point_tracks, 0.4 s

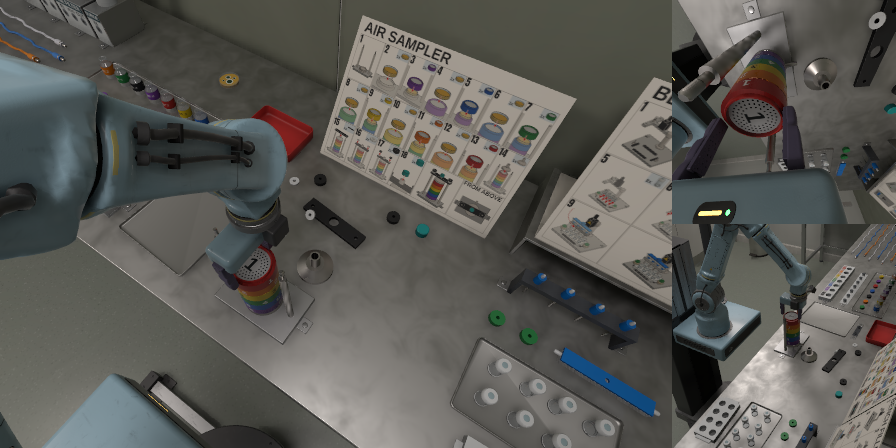R -110 31 556, -3 52 86, 54 -71 45, 69. Base. Camera 664, 4 -52 -86
0: (250.2, 198.2, 0.453)
1: (244.2, 265.4, 0.536)
2: (281.0, 222.6, 0.576)
base: (0.000, 0.000, 0.000)

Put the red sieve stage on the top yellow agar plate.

0: (249.8, 192.3, 0.446)
1: (243.9, 261.4, 0.528)
2: (281.3, 218.2, 0.568)
